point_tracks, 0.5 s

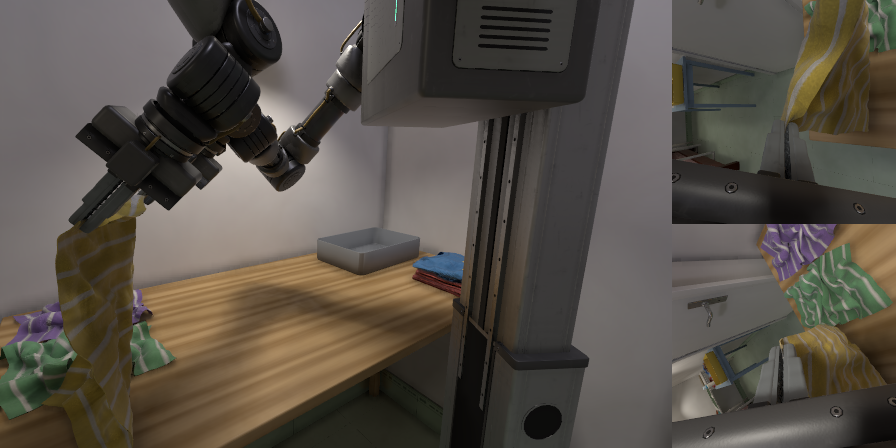R -323 -50 568, -72 69 7, 67 67 32, 2. L -281 -7 376, -72 69 7, 66 66 36, 2. Base. Camera 391, 2 -98 -21
0: (195.5, 144.8, 0.561)
1: (141.6, 189.6, 0.565)
2: (152.7, 198.6, 0.572)
10: (159.6, 142.2, 0.367)
11: (96.5, 223.4, 0.380)
12: (78.2, 210.4, 0.372)
base: (0.000, 0.000, 0.000)

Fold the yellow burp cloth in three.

0: (202.7, 104.2, 0.559)
1: (142.2, 140.8, 0.562)
2: (150.5, 150.6, 0.566)
10: (149.0, 77.9, 0.360)
11: (69.9, 150.3, 0.368)
12: (56.1, 135.0, 0.363)
